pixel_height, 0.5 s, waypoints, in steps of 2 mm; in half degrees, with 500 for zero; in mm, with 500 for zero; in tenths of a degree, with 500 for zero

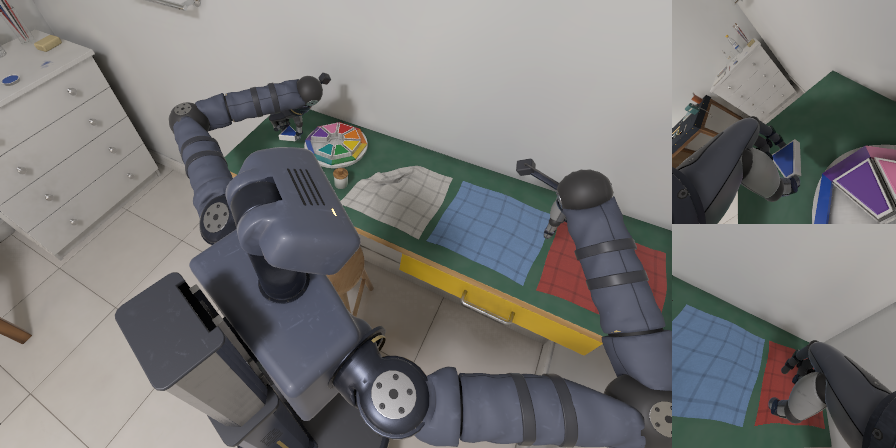R 434 646 466, 0 100 -1, 74 0 67, 25, tips 15 19 125, 15 75 126, 7 44 74, -10 40 66, -21 39 60. L -179 751 930, -2 100 2, 84 3 -55, 28, tips 15 -16 124, 16 -74 125, 7 -45 63, -10 -43 56, -22 -42 51. Base. Camera 1643, -4 80 60, 100 5 0

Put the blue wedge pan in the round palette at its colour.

R555224499500500500501t500500500i500500500m500500499r500500500l500500500 L304131449499453500485t501486498i502514497m500500500r500500500l500500500 B500500500
